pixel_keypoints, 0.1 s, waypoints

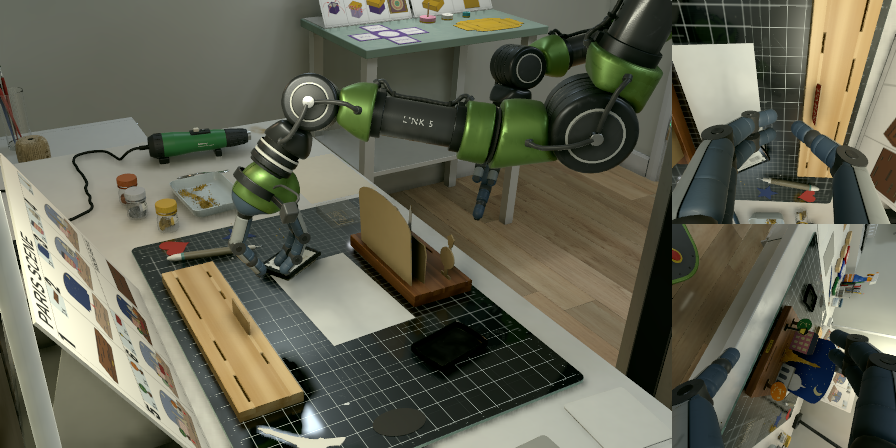R 245 -50 1219, -33 84 -42, -8 -47 -88, 99, tips 0 -59 146, 12 57 146, -12 57 147. L -91 55 1015, 2 87 48, -92 21 -33, 15, tips 0 17 145, 12 -16 147, -12 -16 147. Base. Camera 634, 0 -88 -47

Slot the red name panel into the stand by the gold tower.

R661370501641481502647424498t500500500i500500500m500500500 L395480497387599494414588498t500499500i500500500m500499500 B500500500
